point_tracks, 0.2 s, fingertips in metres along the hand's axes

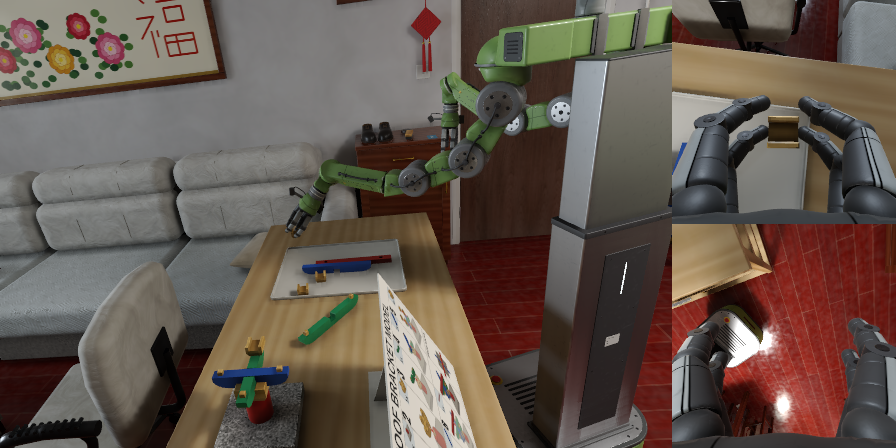R 469 -311 1704, 8 91 40, 34 -40 85, 126, tips 18 -74 147, 18 74 147, -18 74 147, -18 -74 147. L -156 18 1493, -55 78 30, -6 -40 92, 28, tips 18 22 147, 18 -22 147, -18 -24 147, -18 24 147. Base. Camera 705, -12 -91 -40
0: (449.4, 118.2, 1.656)
1: (446.4, 152.2, 1.642)
2: (450.3, 143.5, 1.766)
3 thumb: (0.018, -0.074, 0.147)
4 index: (0.018, 0.074, 0.147)
5 middle: (-0.018, 0.074, 0.147)
6 ring: (-0.018, -0.074, 0.147)
10: (309.6, 201.8, 1.457)
11: (292.1, 225.4, 1.515)
12: (291.6, 230.8, 1.472)
13 thumb: (0.018, 0.022, 0.147)
14 index: (0.018, -0.022, 0.147)
15 middle: (-0.018, -0.024, 0.147)
16 ring: (-0.018, 0.024, 0.147)
base: (0.000, 0.000, 0.000)

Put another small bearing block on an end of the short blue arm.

0: (449.3, 118.3, 1.656)
1: (446.3, 152.2, 1.643)
2: (450.2, 143.5, 1.767)
10: (309.3, 200.3, 1.456)
11: (291.9, 224.0, 1.514)
12: (291.4, 229.4, 1.470)
15 middle: (-0.018, -0.020, 0.146)
16 ring: (-0.018, 0.020, 0.146)
